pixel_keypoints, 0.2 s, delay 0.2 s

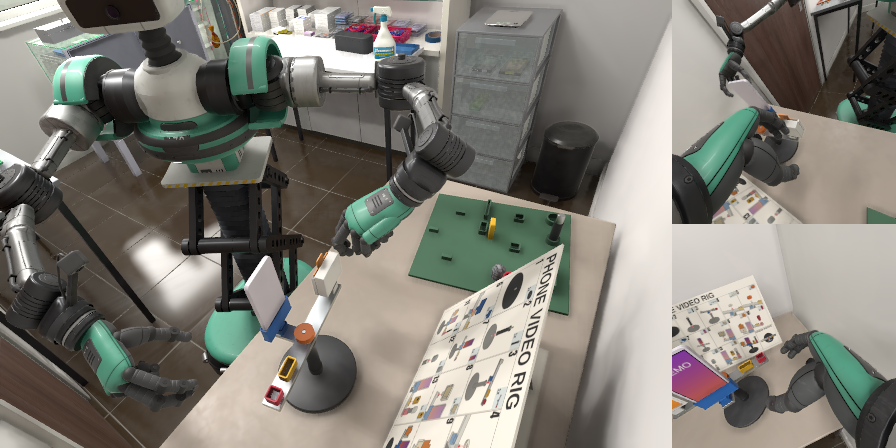R -227 205 574, 79 23 57, 33 62 -71, 72, tips 14 3 124, 24 90 126, 6 91 125, -10 40 66, -21 39 60. L 52 30 672, 5 59 80, 96 -25 13, 50, tips 15 -14 125, 24 -79 126, 6 -79 125, -10 -40 66, -21 -39 59. Base. Camera 721, -12 -73 -68

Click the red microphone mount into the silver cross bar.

R257700500t500500500i500500500m500500500r500500500l501500499 L564461521567514528540538508t500500500i500500500m500500500r500500500l500500500 B500500500
